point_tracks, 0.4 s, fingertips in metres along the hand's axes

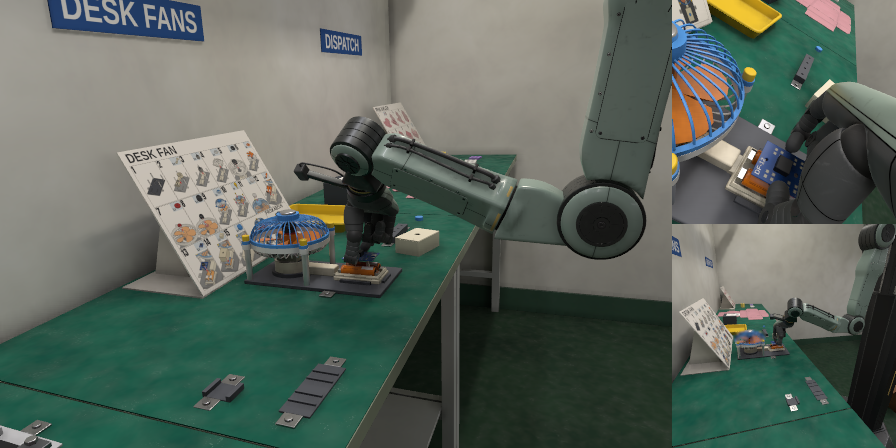R 46 62 977, -8 94 33, 38 -27 88, 22, tips 22 27 129, 23 84 130, 8 53 78, -14 50 70. Base. Camera 1156, -6 -97 -25
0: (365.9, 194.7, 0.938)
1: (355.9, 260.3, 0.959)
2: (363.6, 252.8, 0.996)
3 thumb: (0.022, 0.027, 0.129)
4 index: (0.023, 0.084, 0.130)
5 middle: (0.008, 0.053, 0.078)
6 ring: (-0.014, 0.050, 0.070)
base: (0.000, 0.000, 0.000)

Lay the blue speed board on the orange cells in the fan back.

0: (367.0, 198.2, 0.939)
1: (357.6, 262.1, 0.966)
2: (362.4, 257.3, 0.990)
3 thumb: (0.022, 0.031, 0.128)
4 index: (0.023, 0.080, 0.129)
